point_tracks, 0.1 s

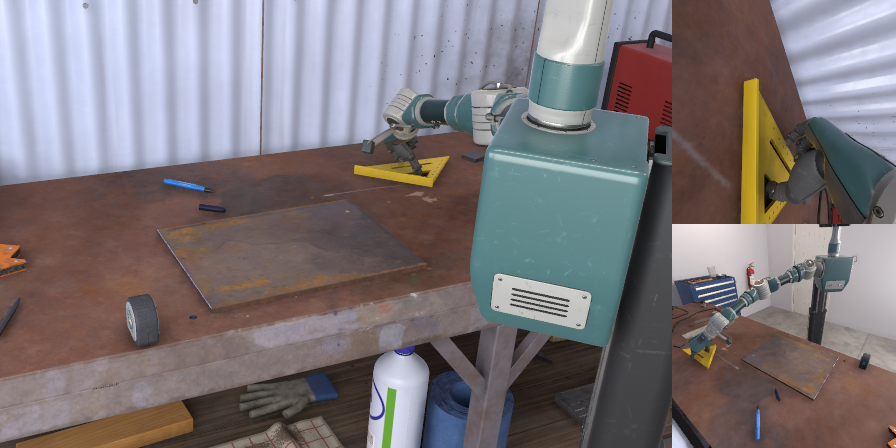R 167 -133 1936, 44 67 60, -46 -40 79, 38, tips 15 11 124, 15 85 125, 6 43 68, -10 40 60, -21 39 54. Camera 737, 6 -90 -44
0: (387.1, 125.4, 1.865)
1: (415.3, 169.1, 1.913)
2: (401.7, 160.1, 1.959)
3: (0.015, 0.011, 0.124)
4: (0.015, 0.085, 0.125)
5: (0.006, 0.043, 0.068)
6: (-0.010, 0.040, 0.060)
7: (-0.021, 0.039, 0.054)

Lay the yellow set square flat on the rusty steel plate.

0: (387.9, 118.0, 1.857)
1: (414.4, 160.9, 1.911)
2: (404.3, 154.4, 1.945)
3: (0.016, 0.032, 0.121)
4: (0.017, 0.061, 0.122)
5: (0.006, 0.043, 0.066)
6: (-0.009, 0.041, 0.057)
7: (-0.021, 0.040, 0.053)
